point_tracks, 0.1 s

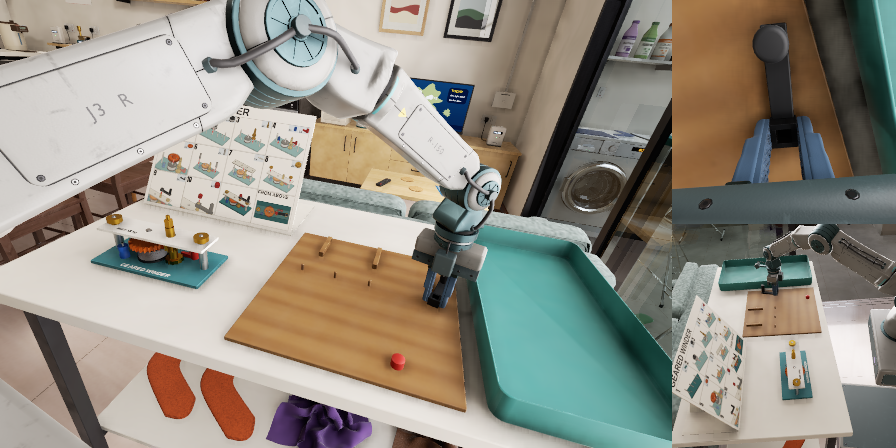R 186 136 610, -10 88 46, 86 31 -41, 20. Camera 406, 10 -88 -46
0: (451.3, 240.6, 0.555)
1: (424.1, 291.5, 0.618)
2: (445.4, 300.1, 0.602)

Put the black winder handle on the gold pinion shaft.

0: (450.1, 238.4, 0.553)
1: (425.6, 290.8, 0.614)
2: (441.5, 297.3, 0.602)
